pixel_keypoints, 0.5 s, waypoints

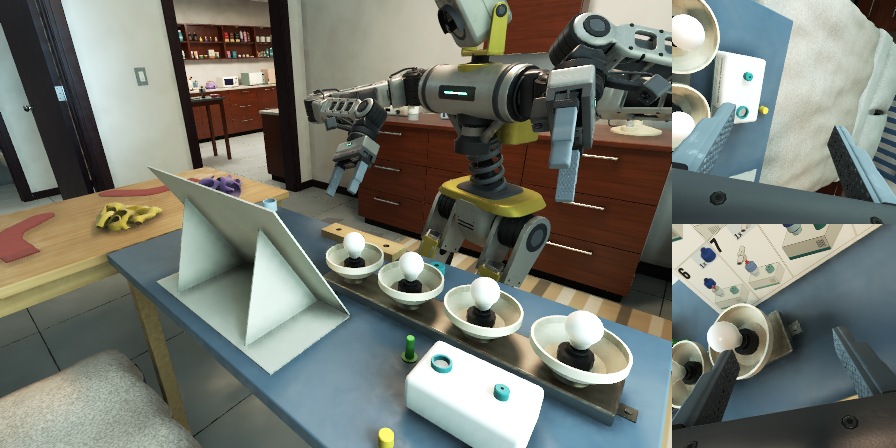R 13 -80 860, -35 91 -24, -55 0 83, 79. L 280 -59 458, -29 92 -27, -53 -39 -75, 78. Base. Camera 450, -4 -92 -40

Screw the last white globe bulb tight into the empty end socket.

R522381500 L735311502721399503726457502 B500500500
